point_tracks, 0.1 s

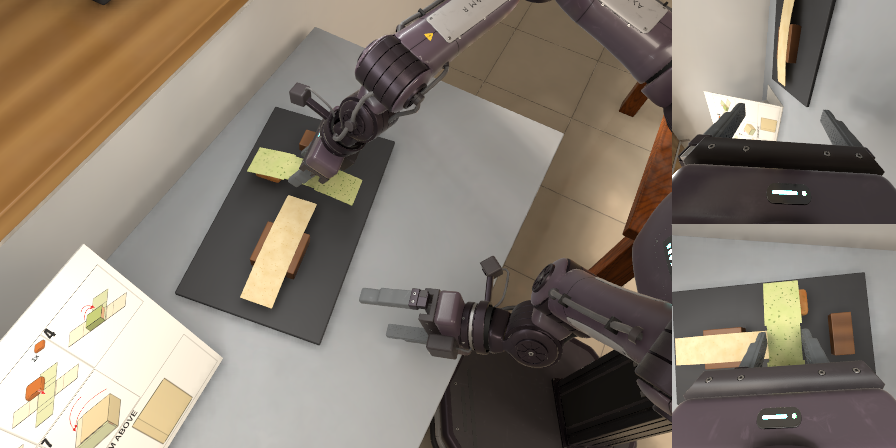R -57 -99 896, -50 27 82, 33 -82 47, 50. L 68 132 756, -88 -3 47, 38 55 74, 110. Base. Camera 835, 3 -49 -87
0: (336.6, 137.1, 0.797)
1: (294.2, 181.3, 0.879)
2: (308.9, 150.3, 0.912)
10: (464.6, 324.2, 0.700)
11: (394.9, 331.8, 0.805)
12: (367.1, 293.8, 0.708)
base: (0.000, 0.000, 0.000)

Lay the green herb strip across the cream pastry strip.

0: (327.0, 162.4, 0.778)
1: (284.6, 205.0, 0.861)
2: (299.8, 172.8, 0.893)
10: (464.6, 324.0, 0.700)
11: (394.9, 331.7, 0.805)
12: (367.0, 293.6, 0.708)
